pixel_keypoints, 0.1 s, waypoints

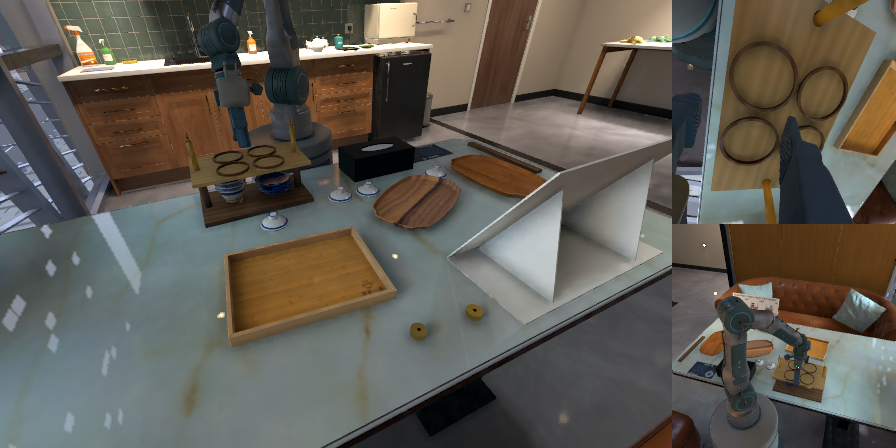R -248 -218 832, 15 93 34, 38 26 -89, 86. Base. Camera 1187, -3 -83 -56

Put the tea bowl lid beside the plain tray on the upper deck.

R402279478411353459414352501 B500499500
